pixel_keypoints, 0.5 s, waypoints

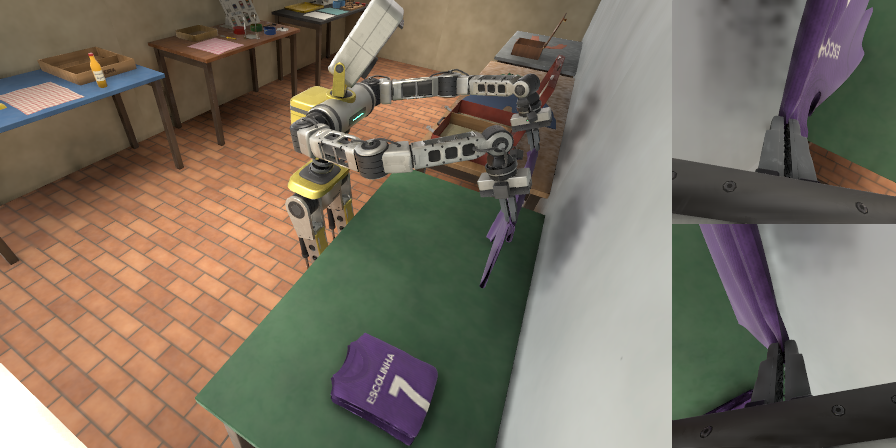R 451 -21 904, 37 83 42, 77 -3 -63, 4. L 678 -262 1193, 37 83 41, -77 3 64, 3. Base. Camera 1752, 5 -74 -67

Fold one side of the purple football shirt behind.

R641422541641482544654482540 L672333531675383530678382536 B500500500
